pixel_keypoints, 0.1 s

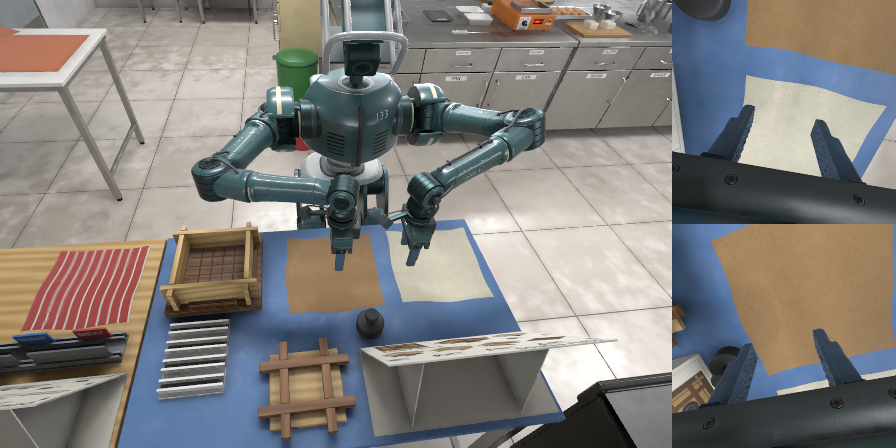R 5 79 927, -5 69 72, -7 -72 69, 60. L 185 70 946, -4 69 72, -7 -73 68, 60. Base. Camera 862, 4 -69 -72

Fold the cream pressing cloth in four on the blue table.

R504496500 L580490500 B491535500
